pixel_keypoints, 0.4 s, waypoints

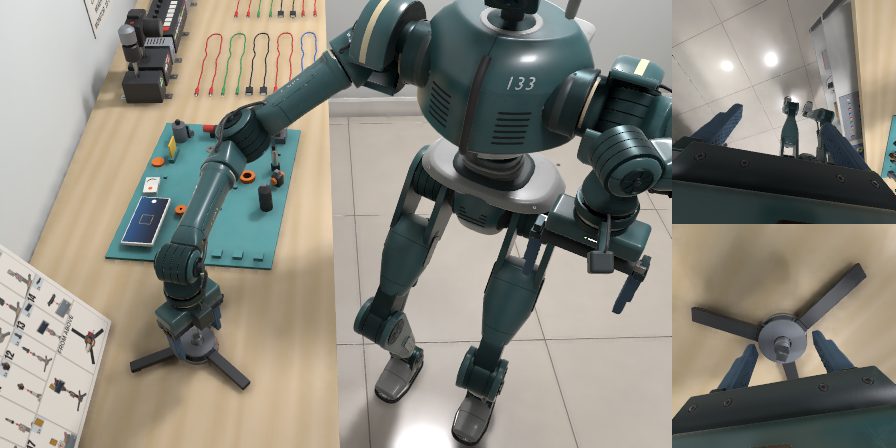R -256 211 1180, 0 70 71, 65 -54 54, 77. L 313 78 838, 0 70 71, -85 -38 37, 110. Base. Camera 1025, 0 -70 -71

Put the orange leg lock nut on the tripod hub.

R351605496340692495382639498 L761491500 B500500500
